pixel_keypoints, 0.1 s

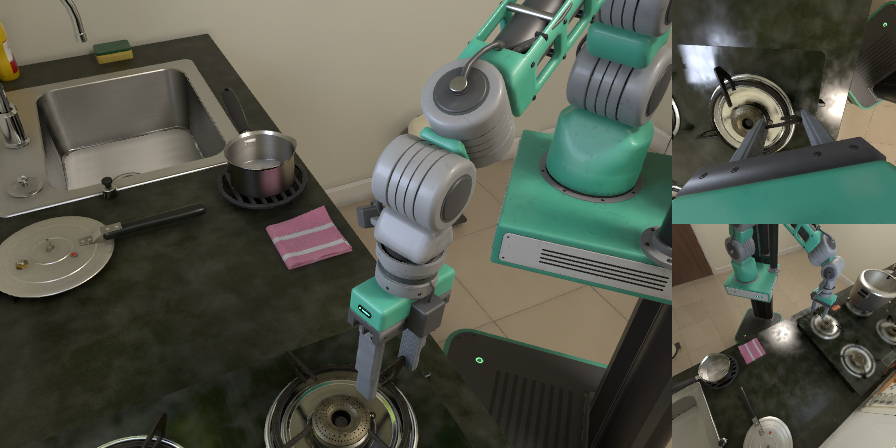R 61 172 716, -8 81 59, 75 -34 57, 58. Camera 736, 0 -77 -64

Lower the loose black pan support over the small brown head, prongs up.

R568603508530739505569701500
